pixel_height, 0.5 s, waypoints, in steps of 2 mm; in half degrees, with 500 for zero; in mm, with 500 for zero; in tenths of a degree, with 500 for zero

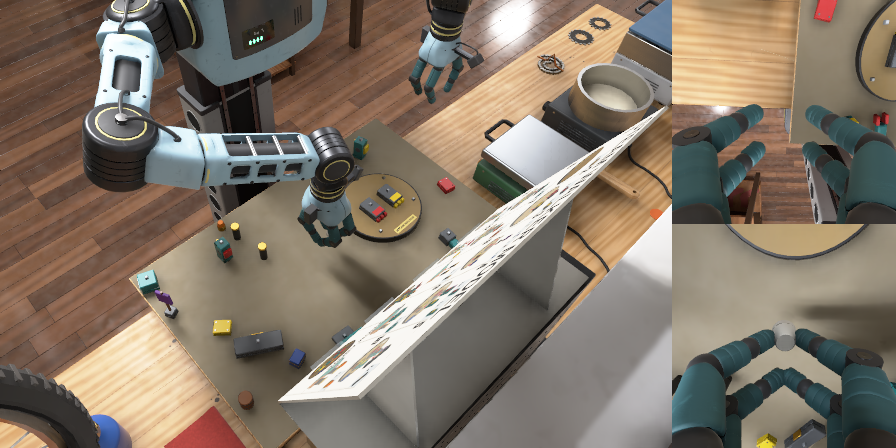R -2 847 580, -2 100 0, 76 1 -64, 12, tips 19 -13 129, 19 15 131, -19 5 127, -19 -5 127. L 221 752 892, 0 100 0, -71 0 -70, 34, tips 18 25 131, 19 -25 131, -19 -25 131, -19 25 131. Base. Camera 1796, 2 81 58, 100 -2 0

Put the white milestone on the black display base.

R377226466500481498488t500523487i500462474m500474481r500525482 L433086522500500500501t500500500i500500500m500500500r500500500 B500500500
